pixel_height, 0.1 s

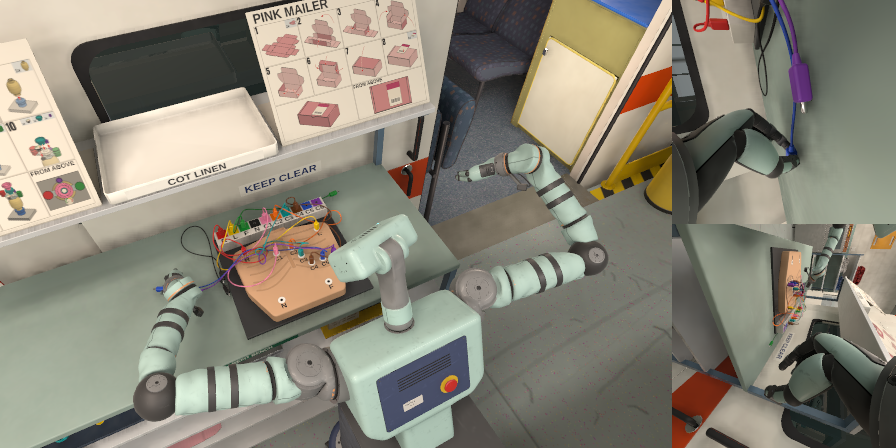R 368 916 961, -28 67 68, -93 -2 -36, 16, tips 12 19 105, 12 59 105, 5 36 62. L -515 1086 680, -72 69 2, -3 0 -100, 3, tips 13 -28 104, 13 -50 105, 6 -38 53. Base. Camera 1096, -1 76 65, 100 2 0

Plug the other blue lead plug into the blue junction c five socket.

R463174180500500500501t500500500i500500500m500500500 L163287010500500500498t501493498i501507497m500500500 B500500500
